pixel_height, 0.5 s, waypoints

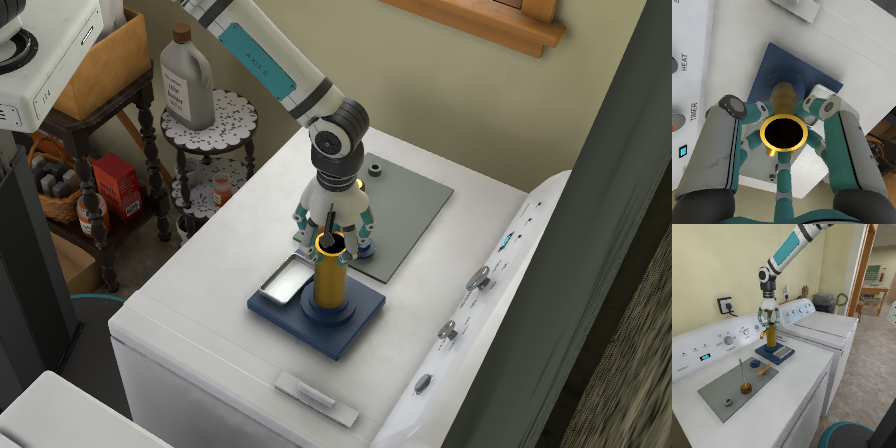R 39 999 882, 0 100 0, -48 0 88, 52, tips 0 -34 147, 32 -11 147, 20 28 147, -20 28 148, -33 -10 147. Base. Camera 1190, 3 73 68, 100 -5 0

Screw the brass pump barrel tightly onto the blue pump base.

R331244190500605500482t500523488i469511481m479472480r521471480l534511480
